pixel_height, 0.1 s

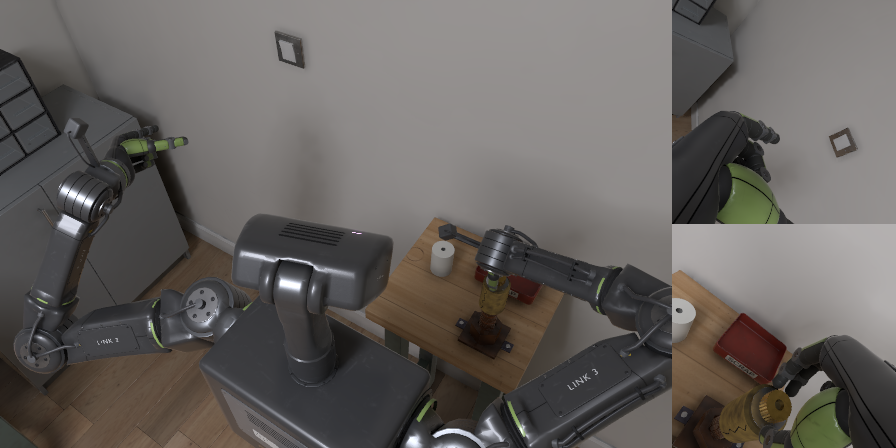R 265 918 669, 0 100 0, 56 0 83, 37, tips 16 21 124, 23 72 126, 6 72 125, -10 41 66, -22 39 60. L -357 639 817, 73 18 65, 68 -27 -69, 72, tips 15 12 123, 15 -105 124, 6 -43 74, -10 -40 66, -21 -39 60. Base. Camera 1146, -5 74 67, 100 7 0

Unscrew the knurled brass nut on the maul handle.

R498275228500556500501t500500500i500501500m500500500r500500500l500500500 L165134506500500500501t500500500i500500501m500500500r500500501l500500500 B500500500
